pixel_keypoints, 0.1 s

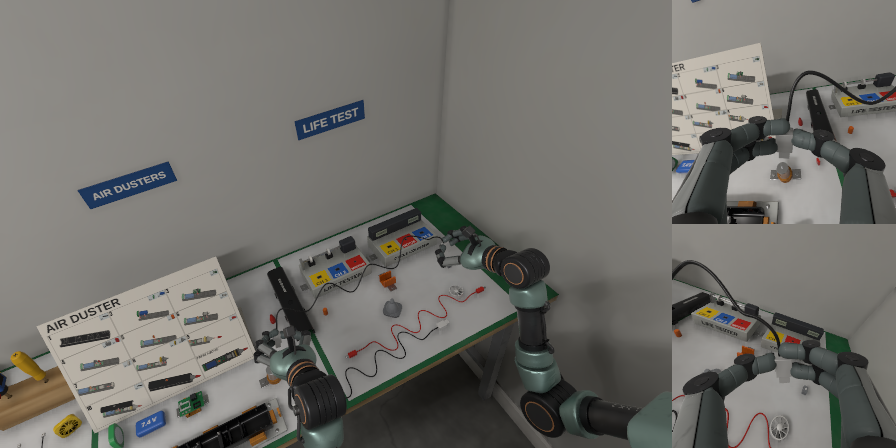R 279 49 993, -47 -18 86, 69 -68 23, 6, tips 0 -15 130, 12 3 131, -12 13 130. L -133 244 842, -45 -22 86, 89 -18 42, 6, tips 0 15 130, 12 -3 131, -12 -13 131. Base. Camera 1731, -12 -75 -65

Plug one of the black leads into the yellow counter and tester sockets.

R643544500604530501608523499t500516490i500488493m500489495 L459707500444662498434665502t500489494i500508495m500510496 B500500500
